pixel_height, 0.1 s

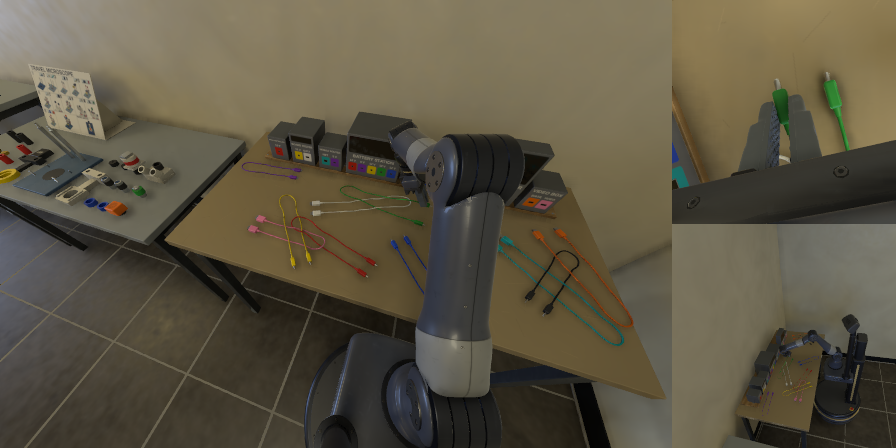R 285 530 502, 45 86 -23, -45 0 -89, 11. Base. Camera 593, 0 79 61, 100 0 0

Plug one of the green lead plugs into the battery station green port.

R422193098500483499489 B500500500
